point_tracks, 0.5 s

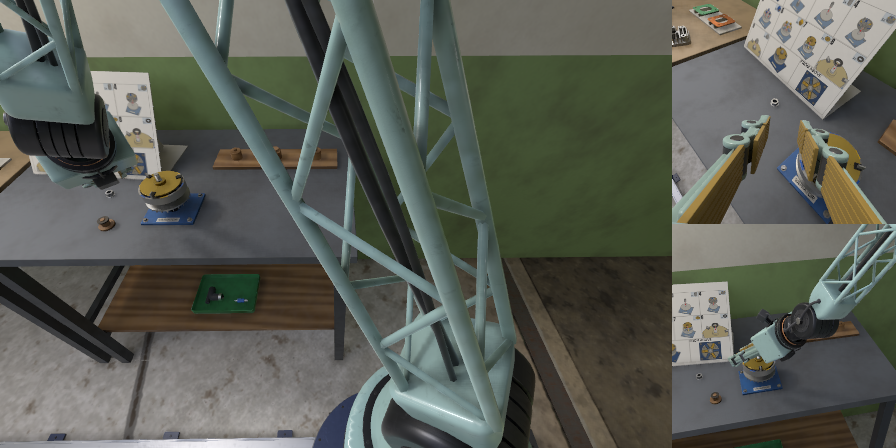R -515 -113 685, -49 5 87, 76 -47 45, 42. Base. Camera 606, 0 -68 -74
0: (95.3, 160.9, 0.581)
1: (89.9, 178.4, 0.671)
2: (120.1, 167.4, 0.699)
base: (0.000, 0.000, 0.000)

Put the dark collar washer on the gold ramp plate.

0: (73.0, 197.0, 0.615)
1: (71.8, 209.4, 0.707)
2: (101.2, 197.8, 0.734)
